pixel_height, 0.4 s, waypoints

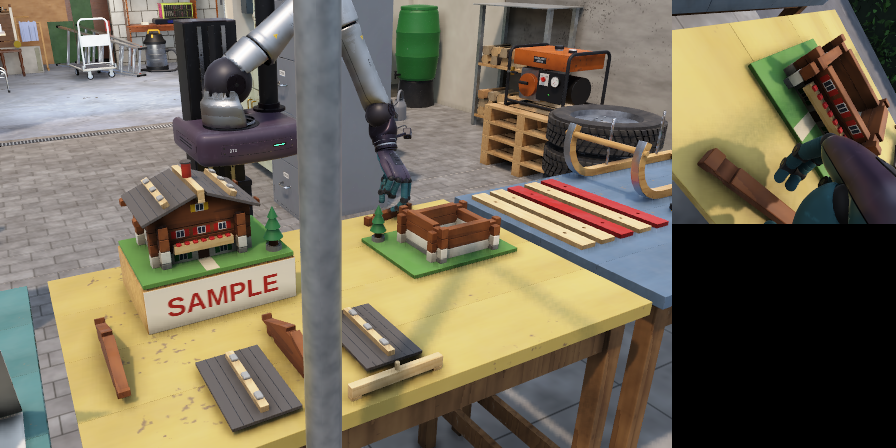R 140 572 1524, -28 96 -2, 63 17 -76, 37, tips 15 21 124, 23 73 125, 6 73 125, -10 40 66, -21 39 59. Base. Camera 616, 0 38 92, 100 0 0

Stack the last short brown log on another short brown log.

R388208027500500500491t500504500i500495500m500493500r500500500l499500500 B500500500
